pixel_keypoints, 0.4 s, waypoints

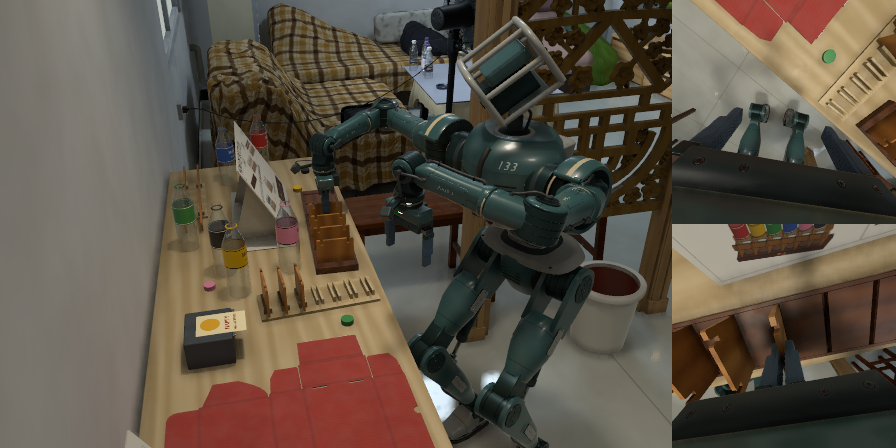R -32 -50 1950, 4 87 49, -14 -48 87, 5. L 167 61 1466, 4 88 48, -61 -36 71, 110. Base. Camera 971, -4 -88 -48

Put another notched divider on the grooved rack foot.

R487424502489481497488472505 L571469500 B501500500
